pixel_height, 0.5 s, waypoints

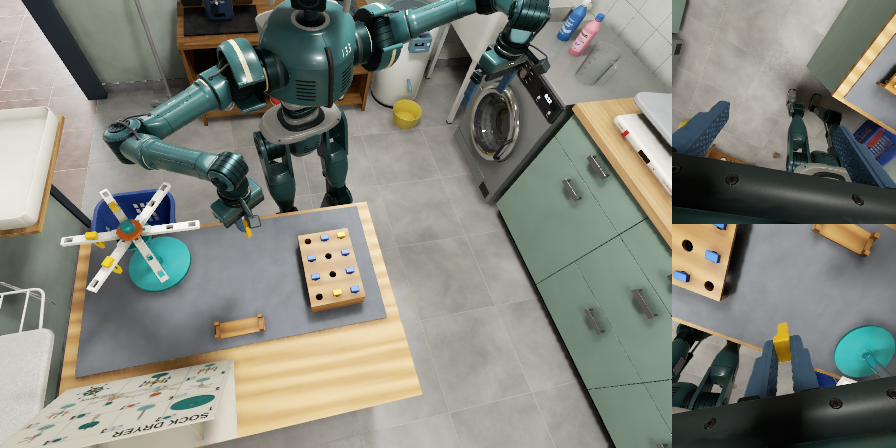R -168 786 431, 0 100 -1, -67 0 -74, 15. L 426 608 735, 0 100 0, -87 0 -49, 110. Base. Camera 1070, 6 87 49, 100 -7 0

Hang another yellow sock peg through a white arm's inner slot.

R184198321500570500485
